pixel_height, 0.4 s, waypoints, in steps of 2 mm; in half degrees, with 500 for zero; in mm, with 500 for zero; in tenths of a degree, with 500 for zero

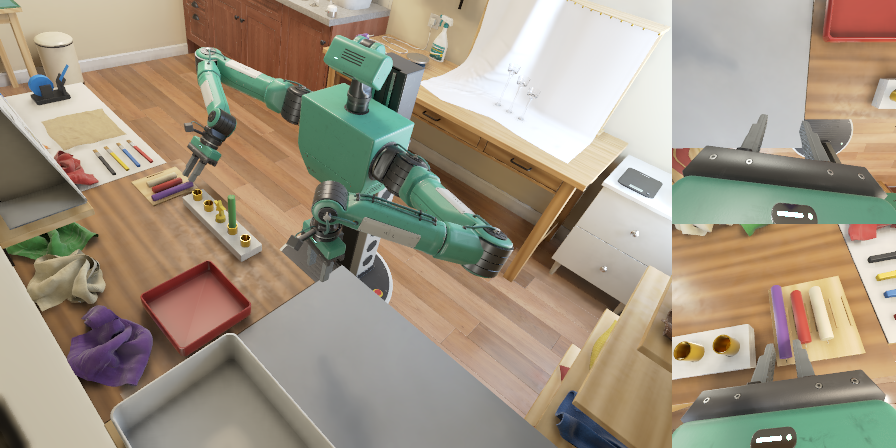R -367 875 1122, -45 77 -45, -70 0 71, 26. L 64 754 662, -1 100 0, -57 0 82, 48. Base. Camera 1727, 10 67 74, 99 -14 0

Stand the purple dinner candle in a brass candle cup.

R188182412 L317267486 B500500500
